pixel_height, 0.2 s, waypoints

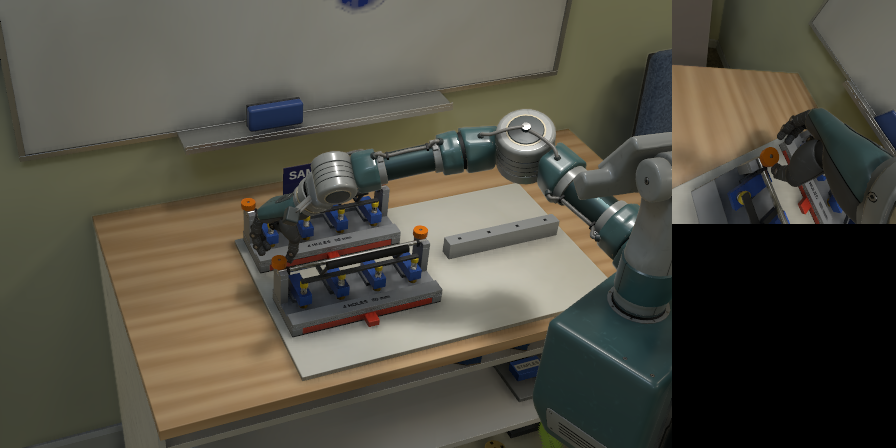R -64 1078 1347, 0 100 0, -86 0 52, 37, tips 12 21 125, 24 73 126, 7 73 125, -10 40 66, -21 39 60. Camera 1197, 3 60 80, 100 -4 0

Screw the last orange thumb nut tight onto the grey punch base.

R271256120500500500501t503498500i500500500m500500500r500500500l500500500
